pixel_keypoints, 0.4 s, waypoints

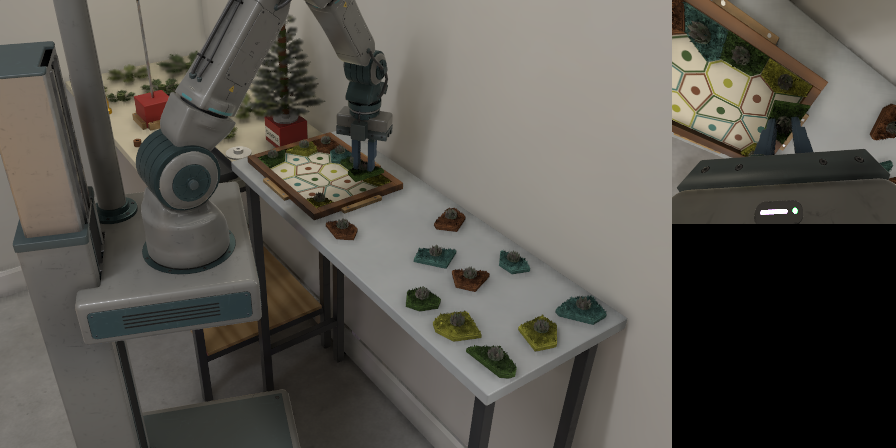R 61 -132 1580, 1 83 55, 94 19 -30, 21. Camera 1621, -1 -83 -55

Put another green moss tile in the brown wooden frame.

R526336504518408503533412505
